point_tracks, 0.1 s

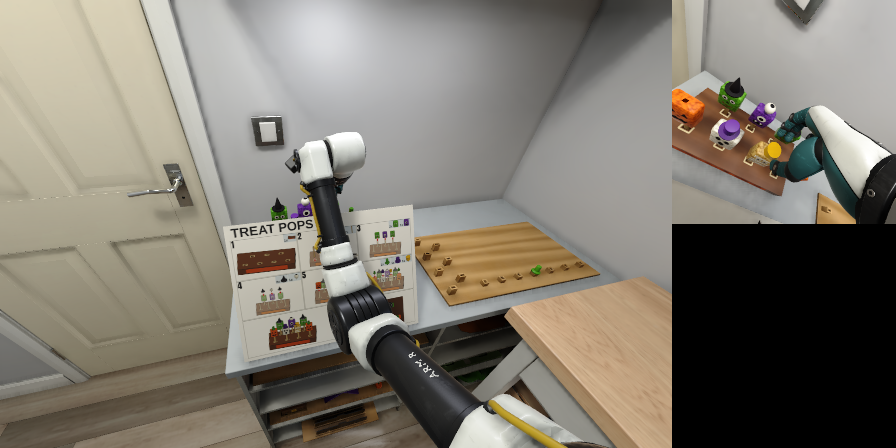R -31 -50 685, -5 78 62, -24 -61 75, 38, tips 15 20 125, 24 73 126, 7 73 125, -10 40 66, -21 39 59. Base. Head -23 33. Camera 579, 3 -79 -61
0: (324.7, 164.7, 0.610)
1: (325.9, 211.0, 0.663)
2: (321.6, 199.3, 0.707)
3: (0.015, 0.020, 0.125)
4: (0.024, 0.073, 0.126)
5: (0.007, 0.073, 0.125)
6: (-0.010, 0.040, 0.066)
7: (-0.021, 0.039, 0.059)
base: (0.000, 0.000, 0.000)
head: (-0.409, 0.574)

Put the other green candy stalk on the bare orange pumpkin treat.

0: (336.7, 149.7, 0.587)
1: (336.2, 199.0, 0.639)
2: (332.6, 187.6, 0.683)
3: (0.015, 0.019, 0.125)
5: (0.007, 0.073, 0.126)
